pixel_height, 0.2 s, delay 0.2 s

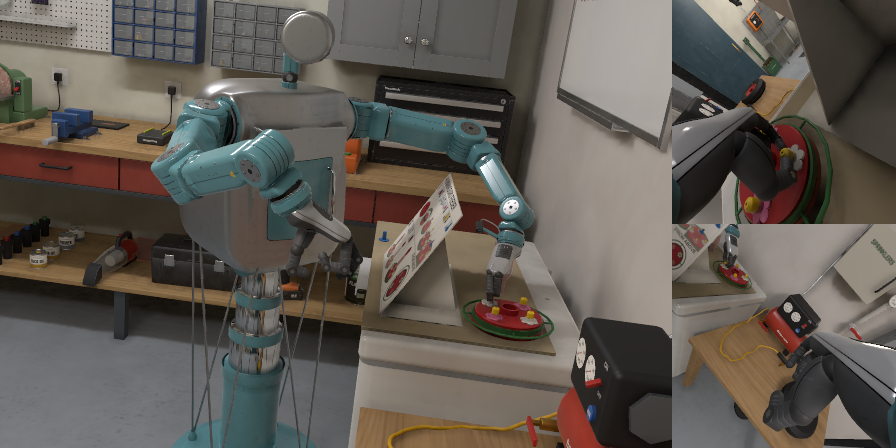R 21 420 1051, 0 100 0, 99 0 11, 26, tips 16 18 107, 16 75 108, 6 44 74. L 438 630 1557, 0 100 -2, 36 2 93, 3, tips 16 -34 107, 18 -59 108, 7 -45 63. Base. Camera 682, 3 29 96, 99 -10 0

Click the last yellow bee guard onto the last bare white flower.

R321280261500500500499t500500500i500500500m500500500 L490299051500500500501t500502500i500499500m500500500 B500500500
